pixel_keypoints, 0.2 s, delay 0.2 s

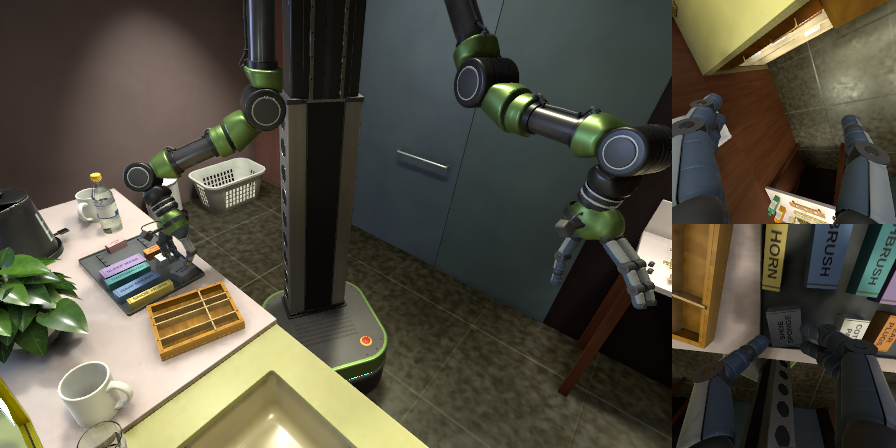R -425 94 998, -5 84 54, -88 -29 38, 35, tips 0 -26 145, 12 26 146, -12 25 147. L 446 108 628, 12 99 11, -33 -6 94, 126, tips 0 75 145, 12 -74 147, -12 -74 147. Base. Camera 711, 6 -84 -54

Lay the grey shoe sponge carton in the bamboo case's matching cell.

R336499509353558508337548510t500500500i500500500m500500500 L753489500 B500500500
